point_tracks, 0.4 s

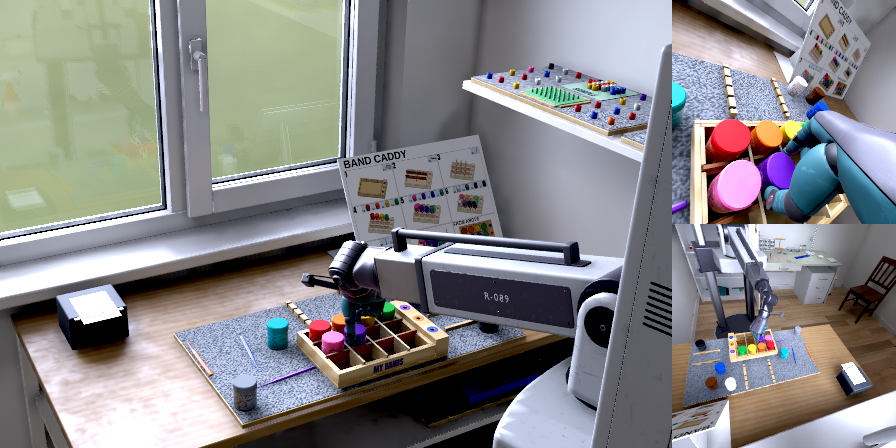R 38 210 1776, -3 91 41, 26 -39 88, 19, tips 13 18 122, 15 72 123, 7 32 69, -8 29 64, -17 31 56. Base. Camera 1000, 3 -91 -41
0: (356.4, 275.3, 1.726)
1: (351.6, 333.5, 1.758)
2: (356.4, 323.8, 1.793)
3: (0.013, 0.018, 0.122)
4: (0.015, 0.072, 0.123)
5: (0.007, 0.032, 0.069)
6: (-0.008, 0.029, 0.064)
7: (-0.017, 0.031, 0.056)
base: (0.000, 0.000, 0.000)

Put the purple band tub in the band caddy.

0: (356.5, 277.4, 1.727)
1: (351.3, 336.5, 1.757)
2: (356.9, 325.0, 1.797)
3: (0.013, 0.012, 0.122)
4: (0.015, 0.078, 0.123)
5: (0.007, 0.032, 0.070)
6: (-0.008, 0.029, 0.063)
7: (-0.017, 0.031, 0.057)
